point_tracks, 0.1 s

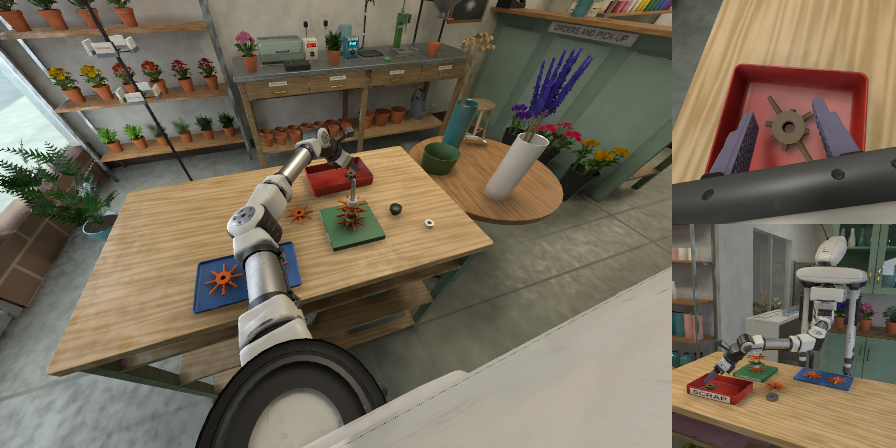R 60 -230 877, 54 14 83, 63 58 -51, 55. Base. Camera 560, 0 -66 -75
0: (333.6, 151.9, 0.777)
1: (344.2, 160.1, 0.896)
2: (357.0, 168.6, 0.858)
base: (0.000, 0.000, 0.000)

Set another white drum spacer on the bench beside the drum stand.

0: (333.2, 139.4, 0.733)
1: (345.0, 150.1, 0.850)
2: (357.2, 157.8, 0.815)
